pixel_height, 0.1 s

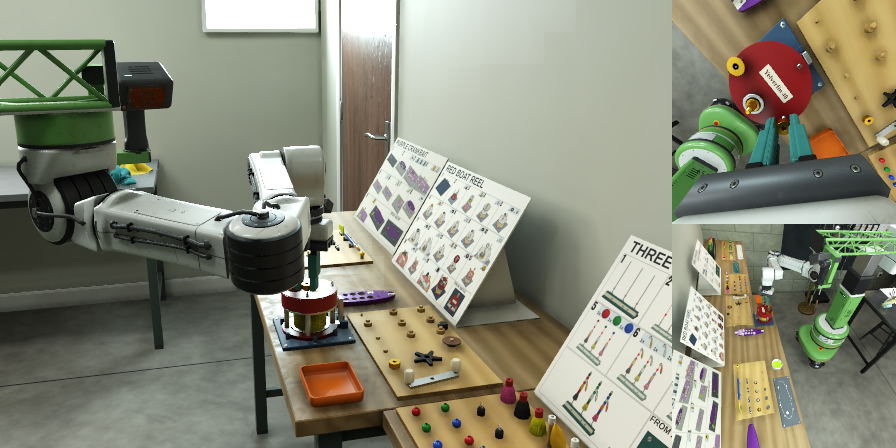R -59 438 1139, 0 100 0, 97 0 -24, 18. Base. Camera 564, 0 27 96, 100 1 0

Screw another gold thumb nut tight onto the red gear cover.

R306284120500500500482 B500500500
